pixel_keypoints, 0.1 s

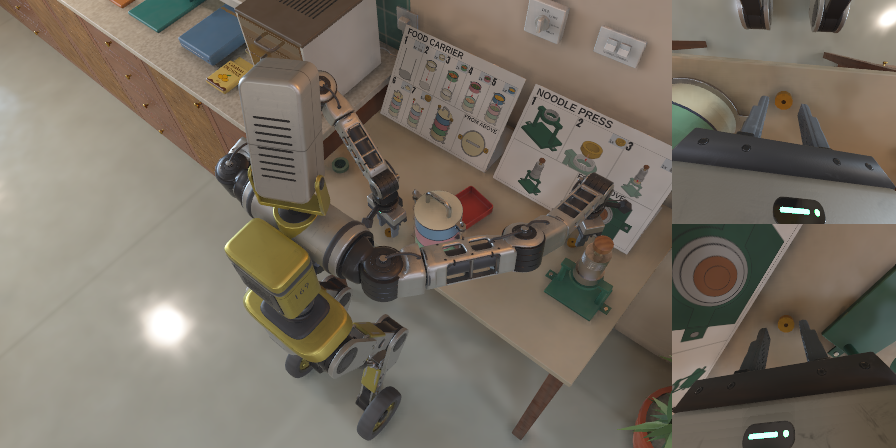R 641 28 1428, 15 53 83, 13 83 -55, 42. L 151 10 1535, 14 53 83, -61 -62 50, 42. Base. Camera 1341, -14 -54 -83

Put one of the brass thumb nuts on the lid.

R748477500 L549473510545499509558519509 B500500500
